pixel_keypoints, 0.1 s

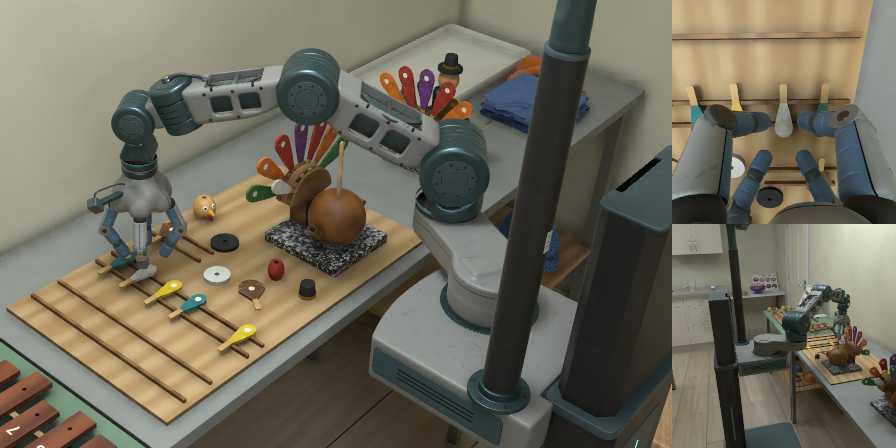R -337 43 1769, -6 83 56, -9 -56 82, 49, tips 0 -34 157, 34 0 158, 0 34 157, -34 0 157. Base. Camera 1114, 6 -83 -56

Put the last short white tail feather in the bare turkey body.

R307457505309558506311528503t500504500i495500500m500495500r505500500 B500500500
